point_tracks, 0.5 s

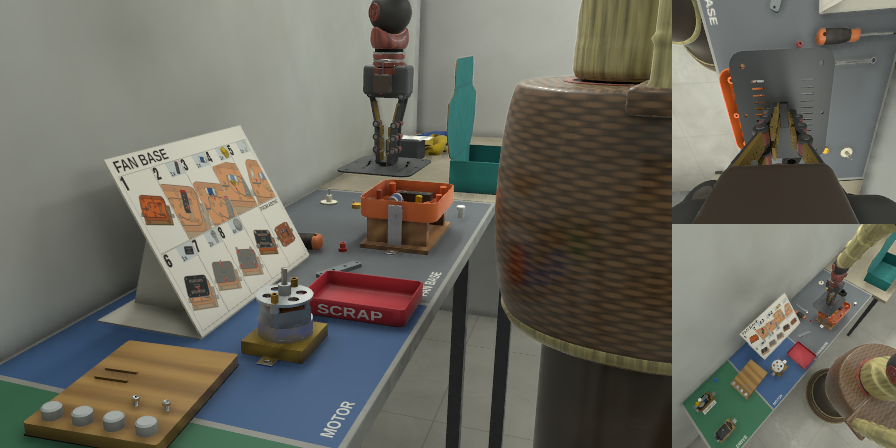R 103 -142 1388, -1 96 28, -93 -11 36, 14. Base. Camera 414, 0 -96 -27
0: (386.9, 94.1, 1.355)
1: (393.0, 154.2, 1.382)
2: (377.4, 153.0, 1.394)
base: (0.000, 0.000, 0.000)

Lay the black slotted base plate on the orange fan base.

0: (406.2, 109.1, 1.335)
1: (411.2, 169.6, 1.363)
2: (397.4, 168.6, 1.372)
